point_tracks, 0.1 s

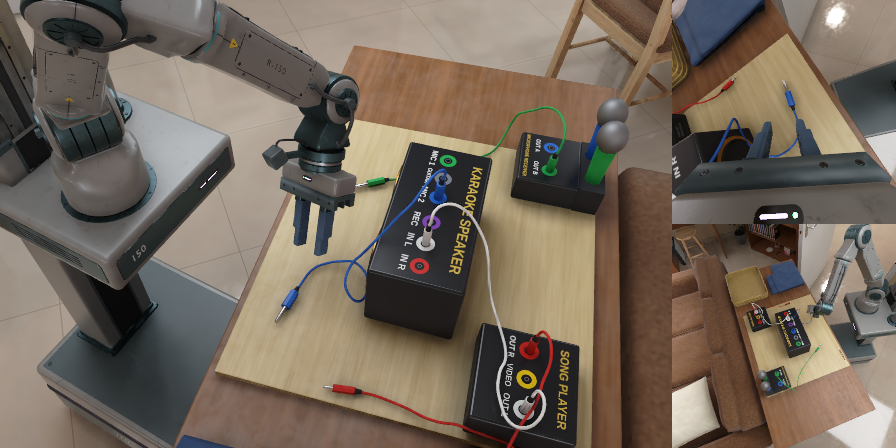R -39 28 934, -12 92 36, -74 -33 59, 34. Base. Camera 845, 0 -63 -77
0: (318.7, 166.4, 0.891)
1: (322.4, 247.2, 0.918)
2: (297.4, 235.2, 0.950)
base: (0.000, 0.000, 0.000)

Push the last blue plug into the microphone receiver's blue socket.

0: (318.5, 186.8, 0.908)
1: (313.7, 266.3, 0.930)
2: (285.3, 253.4, 0.952)
